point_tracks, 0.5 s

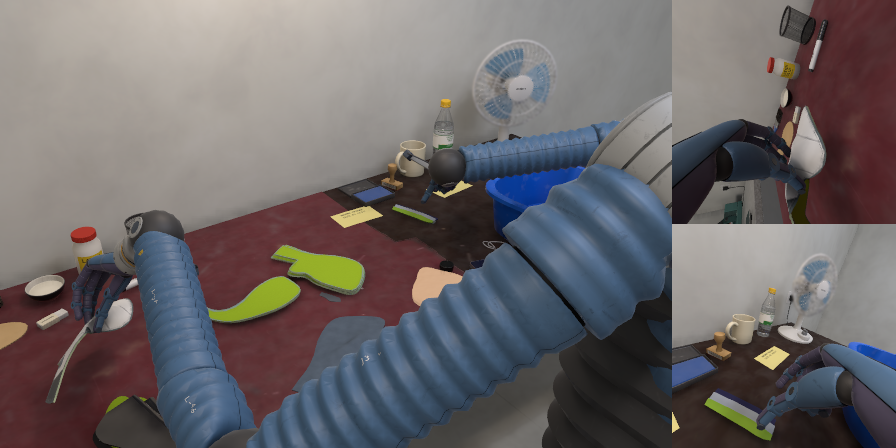R 254 -81 1617, -25 53 81, 64 -54 55, 24, tips 16 13 145, 15 68 143, 6 35 79, -9 32 70. L -437 175 1104, -41 90 14, 66 39 -64, 21, tips 15 -27 144, 23 -77 142, 6 -48 143, -10 -56 138. Camera 1550, -2 -87 -49
0: (448.5, 165.3, 1.520)
1: (425.7, 196.7, 1.605)
2: (434.9, 188.2, 1.629)
3: (0.016, 0.013, 0.145)
4: (0.015, 0.068, 0.143)
5: (0.006, 0.035, 0.079)
6: (-0.009, 0.032, 0.070)
10: (118.4, 260.0, 1.088)
11: (99.3, 324.8, 1.091)
12: (90.2, 313.6, 1.117)
13: (0.015, -0.027, 0.144)
14: (0.023, -0.077, 0.142)
15: (0.006, -0.048, 0.143)
16: (-0.010, -0.056, 0.138)

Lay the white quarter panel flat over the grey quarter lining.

0: (448.6, 165.3, 1.520)
1: (425.9, 196.6, 1.605)
2: (434.8, 188.4, 1.629)
3: (0.015, 0.014, 0.145)
4: (0.015, 0.069, 0.143)
5: (0.006, 0.034, 0.080)
10: (165.8, 232.1, 1.075)
11: (146.1, 297.5, 1.078)
12: (136.1, 287.7, 1.102)
13: (0.015, -0.029, 0.144)
15: (0.006, -0.046, 0.142)
16: (-0.010, -0.057, 0.138)
